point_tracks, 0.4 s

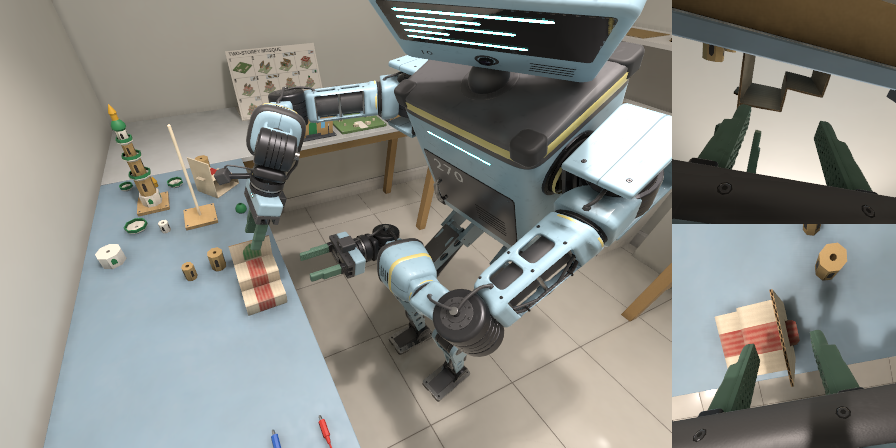R -182 26 721, -33 80 51, -40 -61 69, 48. L -62 99 777, -91 26 -31, 41 60 -69, 60. Base. Camera 626, 0 -76 -65
0: (264.1, 188.8, 0.660)
1: (256.0, 245.1, 0.697)
2: (249.0, 225.5, 0.744)
10: (354.1, 250.3, 0.814)
11: (315.0, 276.8, 0.749)
12: (303.2, 253.6, 0.804)
base: (0.000, 0.000, 0.000)

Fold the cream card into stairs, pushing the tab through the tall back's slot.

0: (270.4, 164.7, 0.631)
1: (262.4, 226.9, 0.664)
2: (253.2, 204.0, 0.720)
10: (354.9, 249.9, 0.815)
11: (316.1, 276.2, 0.750)
12: (304.1, 253.1, 0.805)
